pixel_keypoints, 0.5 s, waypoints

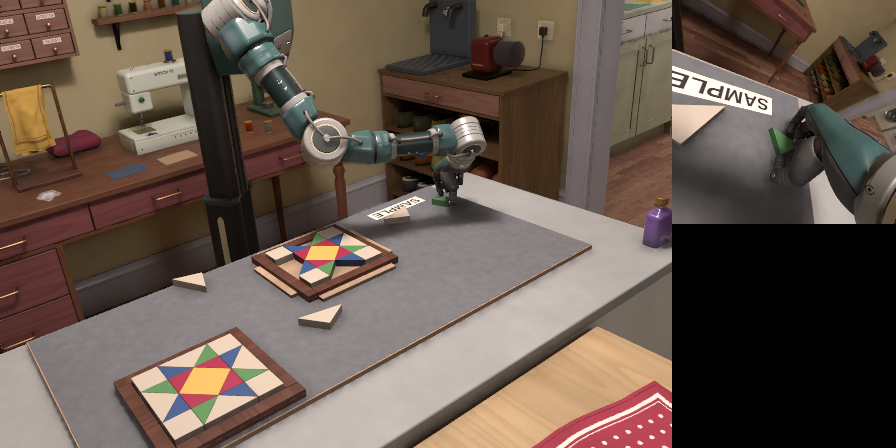R 273 -57 1582, 9 90 43, -20 -41 89, 23, tips 17 21 106, 17 73 107, 6 43 75, -10 40 66, -21 39 59. Base. Camera 664, -9 -90 -42

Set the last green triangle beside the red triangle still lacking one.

R607398501610469503605462498t500505500i500495500m500500500l500500500
